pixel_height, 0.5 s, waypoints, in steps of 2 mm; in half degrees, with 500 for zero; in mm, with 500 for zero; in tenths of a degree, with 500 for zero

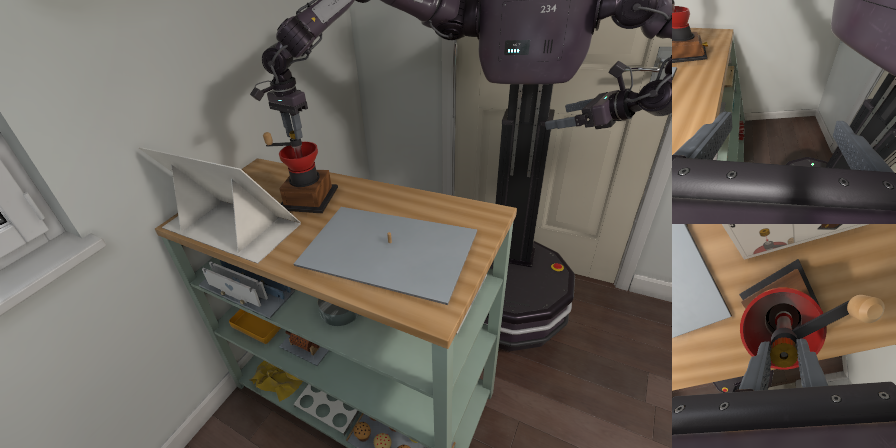R -193 467 1126, 0 100 0, -74 0 67, 27. L 514 486 1033, -66 36 66, 71 0 70, 110. Base. Camera 1574, -9 58 81, 99 15 0

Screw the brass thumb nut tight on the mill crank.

R293132554500618500493 L560115544500500500500 B500500500
